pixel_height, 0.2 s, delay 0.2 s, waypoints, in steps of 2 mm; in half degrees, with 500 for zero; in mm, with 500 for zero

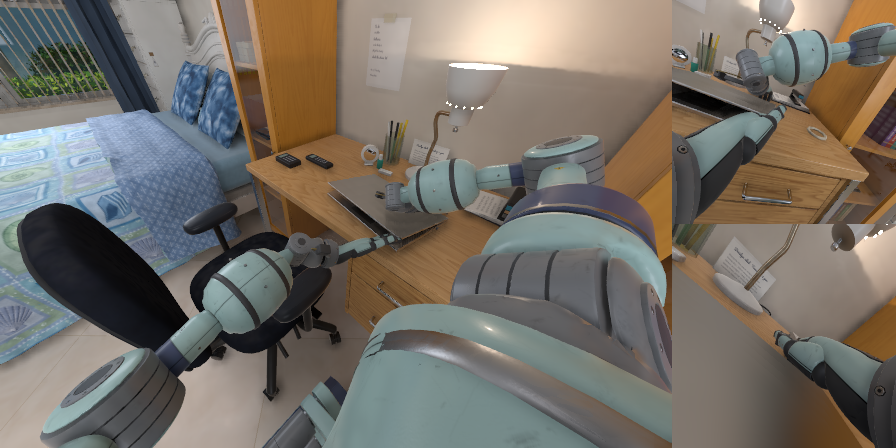R 313 480 590, 40 91 9, 77 -39 51, 0, tips 65 95 80, 23 80 105, 5 84 111, -13 78 105. L 126 439 332, 74 53 -41, -54 12 -83, 31, tips 56 -104 74, 26 -138 103, -5 -162 89, -18 -145 97. Camera 1206, 1 66 76, 100 -1 0

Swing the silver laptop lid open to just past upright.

R425217364500503500501i500500500m500500500r501489495 L391265397473495483504t500500500i501493491m513498498r500500500
